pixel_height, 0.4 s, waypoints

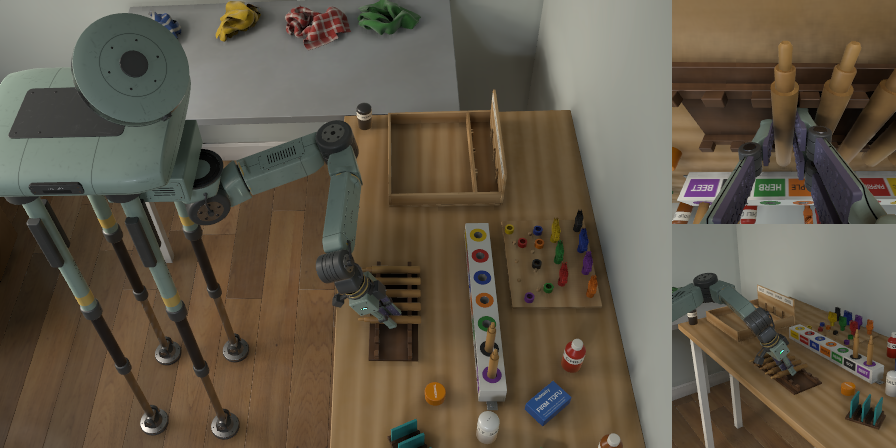R 16 1643 1047, 48 87 -2, 5 -1 100, 19. Base. Camera 1680, -5 77 63, 100 7 0

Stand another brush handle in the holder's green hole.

R390307080496498503491 B500500500
